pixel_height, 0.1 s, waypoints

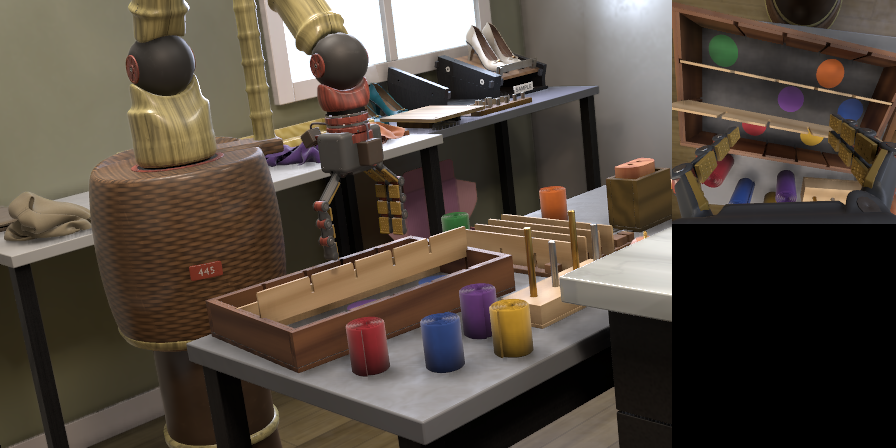R -12 387 1498, 0 100 0, 66 0 75, 132. Camera 498, -3 23 97, 99 14 0

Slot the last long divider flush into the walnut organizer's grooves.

R363254098500512500500
